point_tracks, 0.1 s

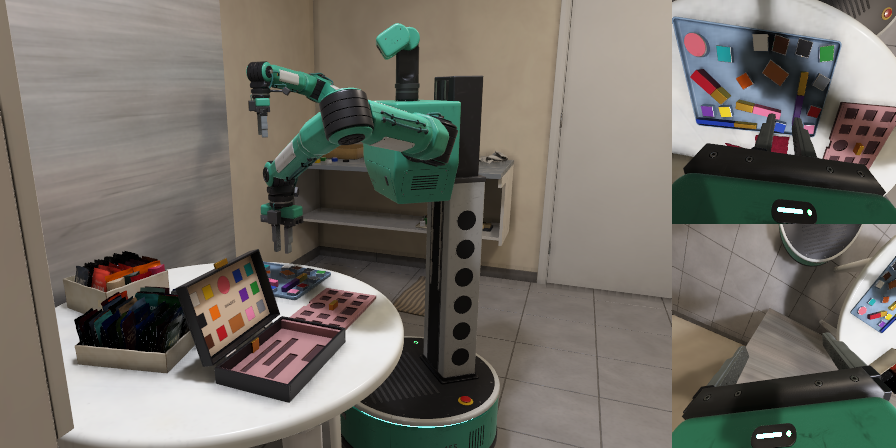R -261 -326 1872, 2 97 25, 24 24 -94, 110. L -148 66 1454, 1 97 25, 87 11 -48, 25. Base. Camera 1258, -1 -97 -25
0: (260.1, 97.3, 1.842)
1: (260.0, 130.4, 1.933)
2: (263.9, 133.2, 1.811)
10: (280.3, 204.6, 1.424)
11: (288.6, 248.0, 1.443)
12: (275.2, 245.8, 1.464)
base: (0.000, 0.000, 0.000)

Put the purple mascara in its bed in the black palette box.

0: (260.1, 97.3, 1.842)
1: (260.0, 130.5, 1.933)
2: (263.9, 133.2, 1.811)
10: (287.6, 215.2, 1.426)
11: (296.1, 258.3, 1.445)
12: (282.2, 256.2, 1.465)
